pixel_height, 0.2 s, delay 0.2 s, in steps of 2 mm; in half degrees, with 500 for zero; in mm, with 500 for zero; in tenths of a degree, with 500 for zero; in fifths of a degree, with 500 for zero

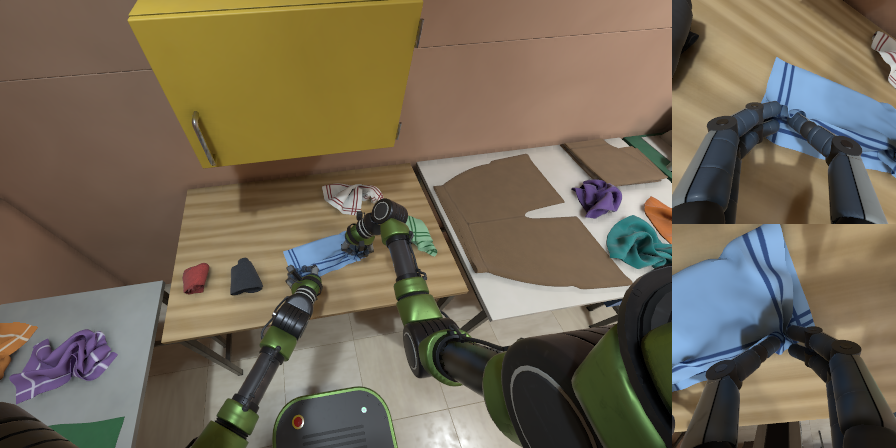R 70 844 484, -2 100 7, 100 2 7, 8, tips 0 -13 145, 12 12 146, -12 12 146. L -112 842 409, -27 64 72, 83 -23 51, 7, tips 0 12 145, 12 -12 146, -12 -12 146. Base. Head -9 54. Camera 1654, 0 82 58, 100 0 0

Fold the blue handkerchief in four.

R358252407500500500514t500493501i500507501m500507500 L299273407500500500515t500508501i500493501m500493500 B500500500 E500500
